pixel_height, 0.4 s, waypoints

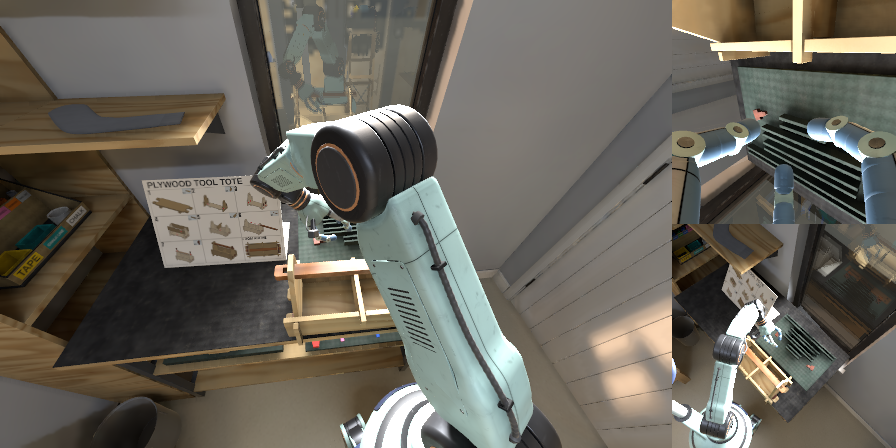R 10 507 476, 63 77 9, -71 53 46, 47, tips 0 -32 146, 27 16 147, -27 16 146. Base. Camera 696, 0 72 70, 100 0 0

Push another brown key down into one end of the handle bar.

R319225143479459479501t500500500i500500499m500501500 B500500500
